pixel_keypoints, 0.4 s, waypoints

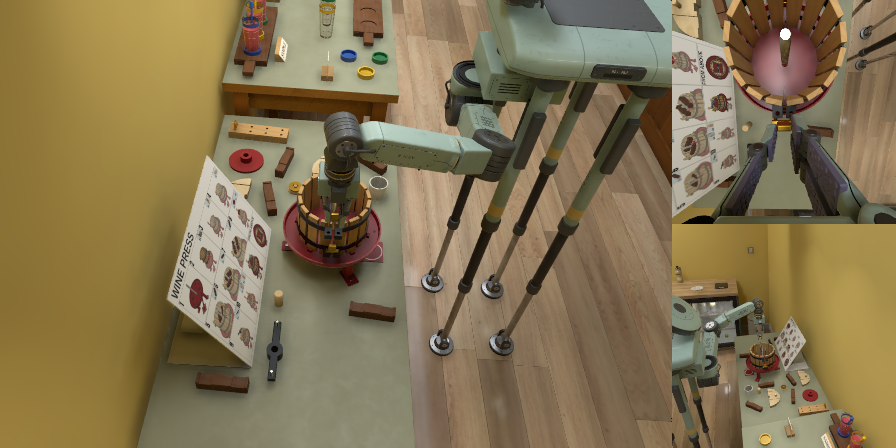R -2 -20 1247, -6 60 80, 100 6 4, 17. Base. Camera 1180, 6 -66 -74

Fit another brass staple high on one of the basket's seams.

R502441514493492513502493513 B500500500
